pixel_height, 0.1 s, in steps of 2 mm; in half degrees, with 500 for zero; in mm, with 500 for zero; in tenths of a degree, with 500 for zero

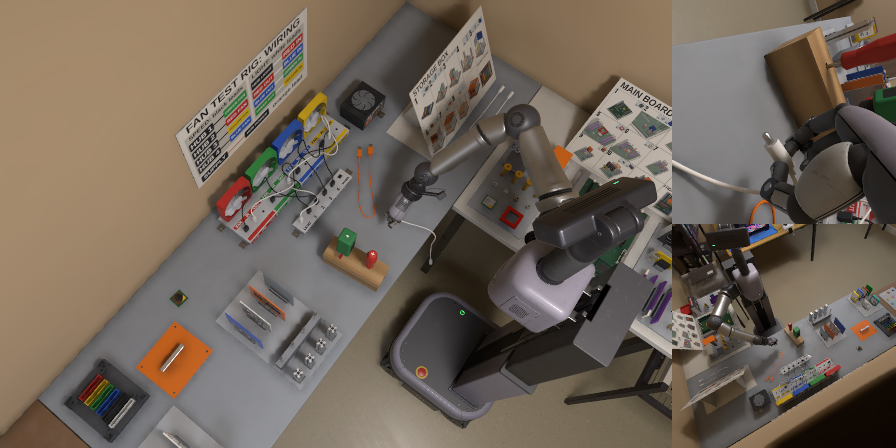R 248 1582 641, -21 97 14, -49 2 -87, 0, tips 15 34 88, 15 51 90, 5 38 52, -8 37 47. Base. Camera 2443, 4 93 36, 100 -5 0

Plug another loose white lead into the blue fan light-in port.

R394226408497500498500t505524483i509471468m500500500r500500500 B500500500
